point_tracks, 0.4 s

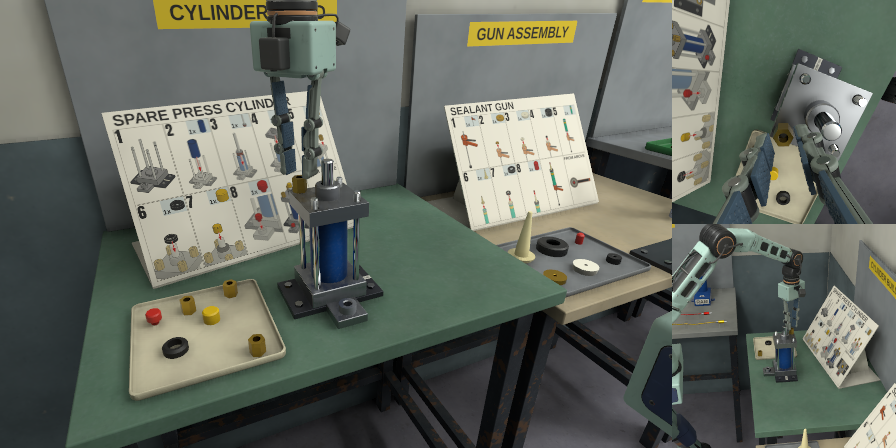R -54 -92 610, 0 90 44, 86 22 -46, 25. Base. Camera 400, -1 -90 -44
0: (293.8, 72.0, 0.558)
1: (285.0, 157.3, 0.621)
2: (310.7, 162.0, 0.600)
base: (0.000, 0.000, 0.000)

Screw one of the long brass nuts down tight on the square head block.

0: (294.5, 83.2, 0.564)
1: (283.6, 167.9, 0.621)
2: (313.2, 170.2, 0.612)
